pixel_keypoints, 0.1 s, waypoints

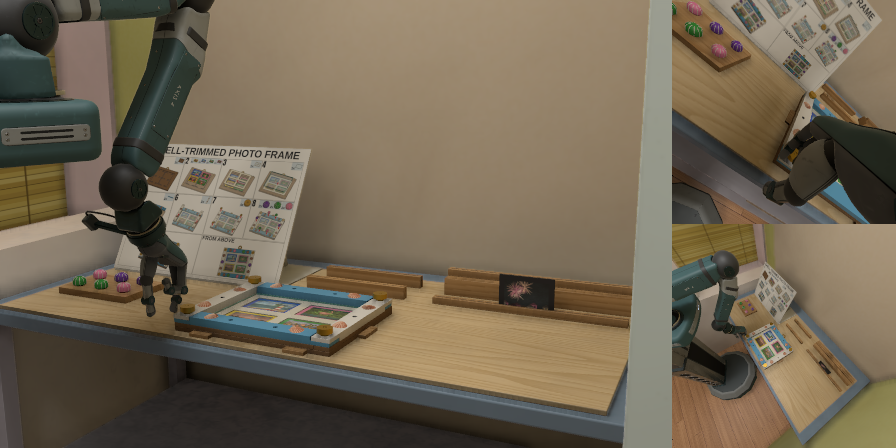R -300 143 1372, -6 100 7, 54 -3 84, 24, tips 15 19 124, 15 72 125, 6 43 74. Base. Camera 1259, -1 -98 -19

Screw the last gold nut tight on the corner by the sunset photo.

R346514521334615523351612519t500500500i500502500m500500500 B500500500
